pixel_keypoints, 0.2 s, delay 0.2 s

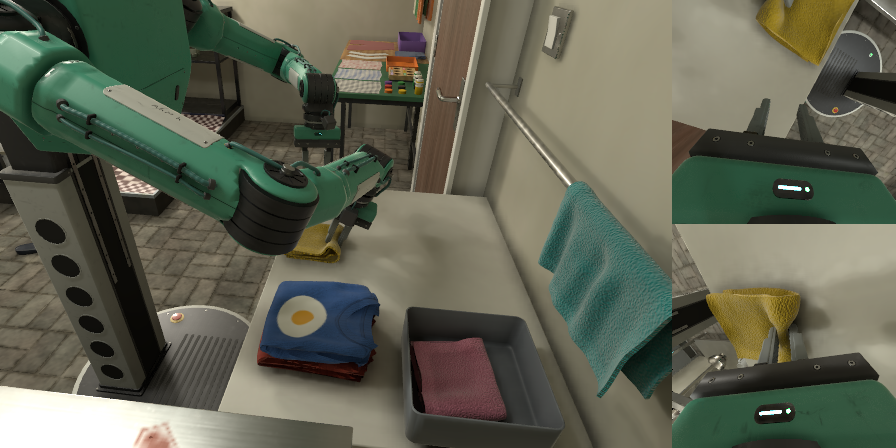R -3 36 940, -37 75 54, 92 37 10, 16. L -52 -127 1025, -5 93 37, -99 2 -17, 40. Base. Camera 571, 3 -83 -55

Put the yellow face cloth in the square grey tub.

R517462500492519501502525500 L480354500 B500500500
